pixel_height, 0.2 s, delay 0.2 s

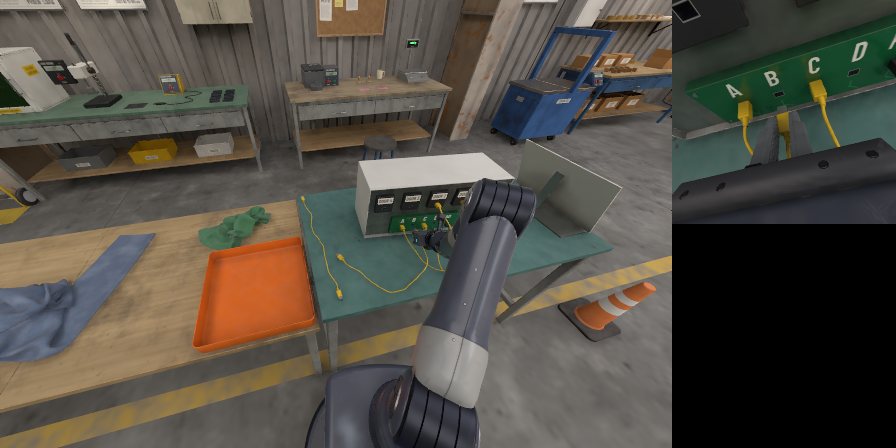R 341 687 642, -11 58 81, 99 -1 13, 15. Base. Head 0 45. Camera 760, 0 70 71, 100 0 0

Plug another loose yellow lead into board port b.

R416231073500500500485 B500500500 E501500
